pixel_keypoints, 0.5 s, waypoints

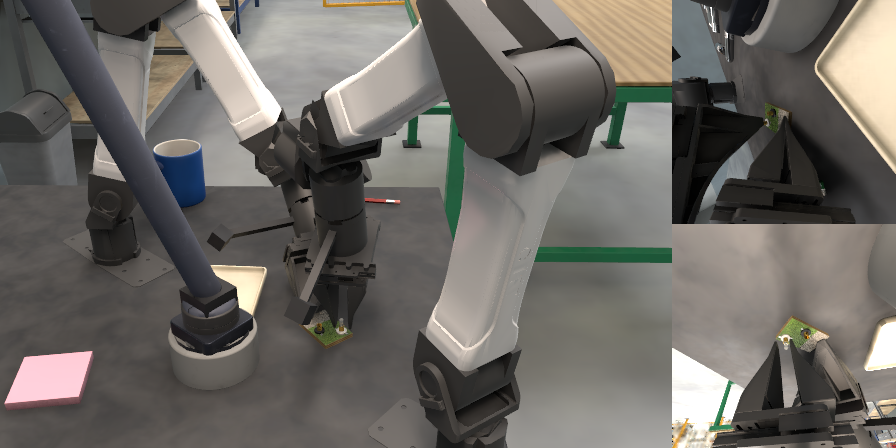R 8 114 790, 9 74 67, -98 -6 20, 16. L -38 110 829, 29 87 -40, -19 46 87, 0. Camera 505, -1 -88 -48

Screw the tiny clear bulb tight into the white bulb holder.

R524527509516630518497647486 L446504500
